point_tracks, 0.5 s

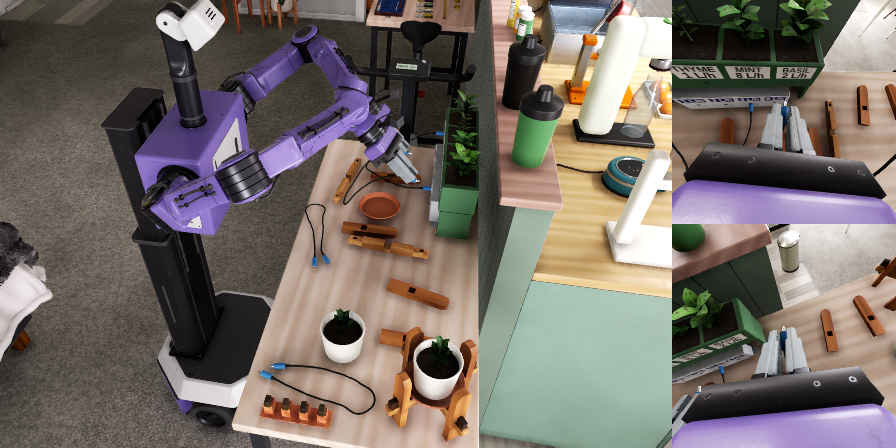R 179 -120 1335, 68 69 26, -39 63 -67, 11. L 182 -209 1503, 68 69 25, -39 63 -67, 11. Base. Camera 1086, -1 -73 -68
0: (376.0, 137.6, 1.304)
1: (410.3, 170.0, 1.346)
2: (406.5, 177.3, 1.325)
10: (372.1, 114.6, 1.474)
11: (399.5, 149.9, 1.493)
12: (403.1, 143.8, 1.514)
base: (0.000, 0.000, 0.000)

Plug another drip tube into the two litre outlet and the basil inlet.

0: (375.6, 138.1, 1.303)
1: (409.3, 171.7, 1.341)
2: (406.8, 176.5, 1.327)
10: (372.0, 115.1, 1.473)
11: (400.1, 149.3, 1.495)
12: (402.4, 145.3, 1.509)
base: (0.000, 0.000, 0.191)
